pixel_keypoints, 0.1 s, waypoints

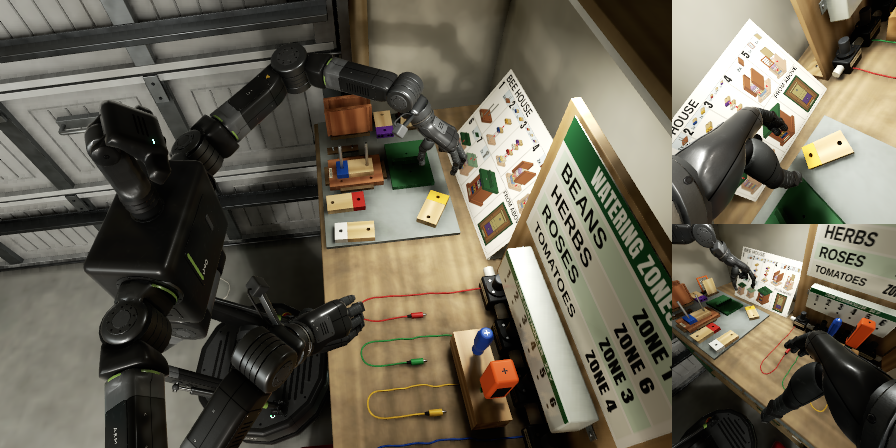R -23 167 817, -8 12 99, 94 -32 11, 96, tips 15 -12 123, 21 106 124, 4 106 125, -13 107 122, -28 104 102. L 267 -154 1127, 8 59 81, -93 -26 28, 68, tips 15 -5 125, 24 -88 126, 6 -88 125, -10 -40 66, -22 -39 60. Base. Camera 1015, -9 -57 -81

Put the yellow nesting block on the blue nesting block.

R491639500t500500500 L608396557587434555620449550t500500500i501499500m500500500r500500500l500500500 B500500500
